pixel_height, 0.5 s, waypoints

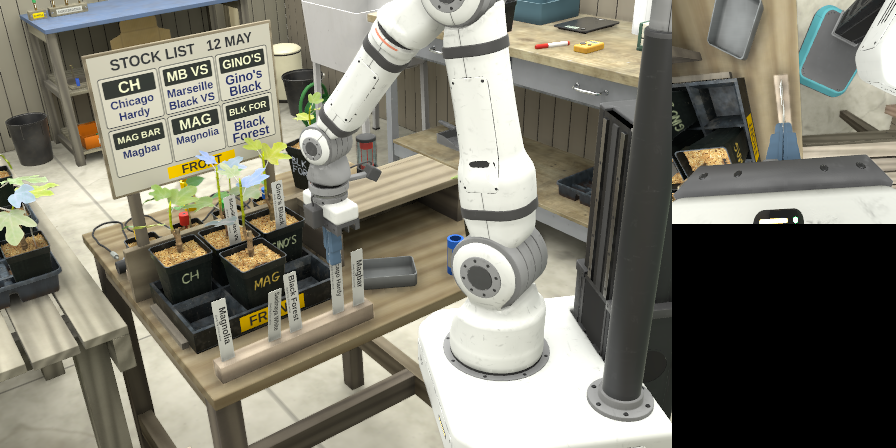R -49 664 1173, -1 100 2, 55 2 -84, 0. Base. Camera 822, -3 45 89, 100 7 0

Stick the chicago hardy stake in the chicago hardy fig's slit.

R269199278499500499500 B500500500
